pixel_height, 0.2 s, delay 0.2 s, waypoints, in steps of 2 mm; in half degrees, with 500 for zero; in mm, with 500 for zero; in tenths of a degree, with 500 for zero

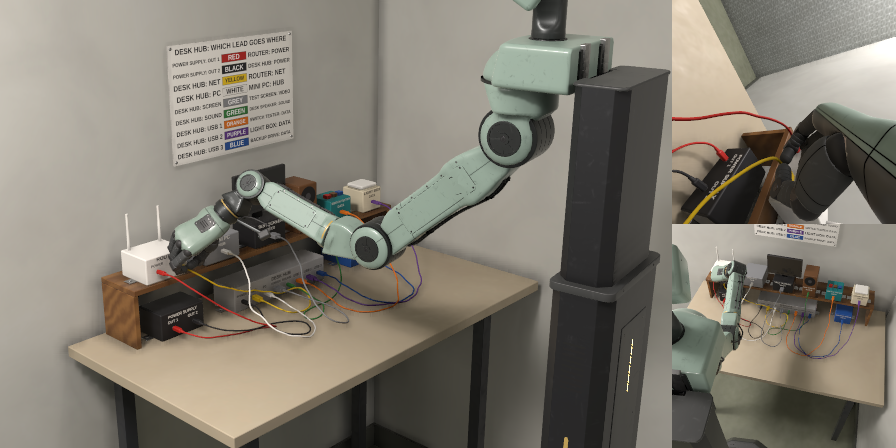R -361 804 2068, -43 82 38, -68 -2 -73, 0, tips 23 45 129, 25 65 131, 8 53 80, -13 49 72. Base. Camera 1760, 0 32 95, 100 0 0

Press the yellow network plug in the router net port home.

R181267478499500500501t500509496i501491495m500501496r500502496 B501500500
